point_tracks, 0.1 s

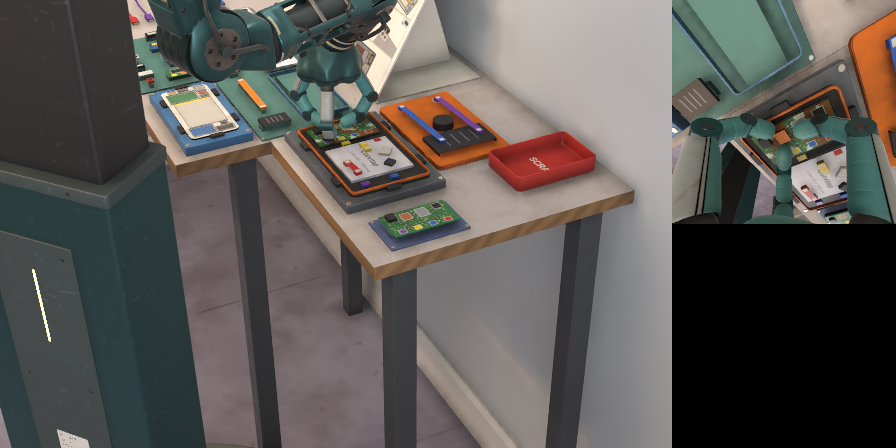R -4 -138 1668, 4 83 56, 81 30 -51, 24, tips 0 -20 136, 18 10 136, -18 10 136. Base. Camera 836, -4 -83 -56
0: (328.6, 56.8, 1.601)
1: (320.3, 126.3, 1.680)
2: (344.2, 134.0, 1.657)
3: (0.000, -0.020, 0.136)
4: (0.018, 0.010, 0.136)
5: (-0.018, 0.010, 0.136)
base: (0.000, 0.000, 0.000)

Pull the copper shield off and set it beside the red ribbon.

0: (328.7, 58.2, 1.602)
1: (320.2, 127.7, 1.680)
2: (344.2, 135.5, 1.657)
